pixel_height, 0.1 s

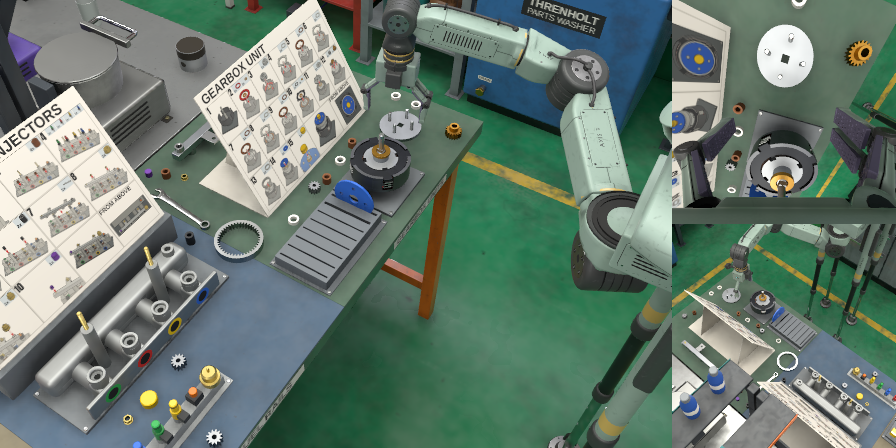R 118 1029 1190, 0 100 0, 96 0 -28, 114. Base. Camera 1143, -1 77 64, 100 1 0

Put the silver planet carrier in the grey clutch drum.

R397109081500518500502
